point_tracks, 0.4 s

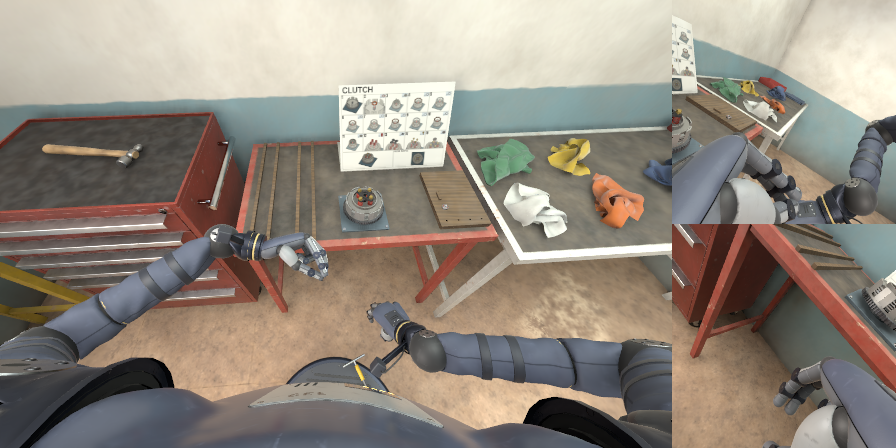R 121 289 683, -1 58 81, -43 -74 52, 34, tips 15 23 124, 24 71 125, 6 71 125, -10 41 66, -21 39 60. L -32 104 518, 70 71 -8, -70 66 -28, 0, tips 15 -41 124, 24 -50 125, 6 -50 125, -10 -41 60, -21 -40 55. Base. Camera 1476, 0 -58 -82
0: (385.5, 313.8, 0.585)
1: (382.8, 334.9, 0.669)
2: (372.9, 316.7, 0.697)
3: (0.015, 0.023, 0.124)
4: (0.024, 0.071, 0.125)
5: (0.006, 0.071, 0.125)
6: (-0.010, 0.041, 0.066)
7: (-0.021, 0.039, 0.060)
10: (282.0, 231.4, 0.527)
11: (316.7, 274.9, 0.516)
12: (323.4, 268.2, 0.521)
13: (0.015, -0.041, 0.124)
14: (0.024, -0.050, 0.125)
15: (0.006, -0.050, 0.125)
16: (-0.010, -0.041, 0.060)
17: (-0.021, -0.040, 0.055)
base: (0.000, 0.000, 0.000)

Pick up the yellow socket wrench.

0: (383.4, 318.9, 0.589)
1: (381.3, 339.3, 0.673)
2: (371.6, 320.8, 0.701)
6: (-0.011, 0.041, 0.066)
10: (282.0, 231.3, 0.528)
11: (316.7, 274.9, 0.516)
12: (323.5, 268.1, 0.521)
13: (0.016, -0.045, 0.123)
14: (0.024, -0.048, 0.125)
15: (0.006, -0.048, 0.125)
17: (-0.021, -0.039, 0.055)
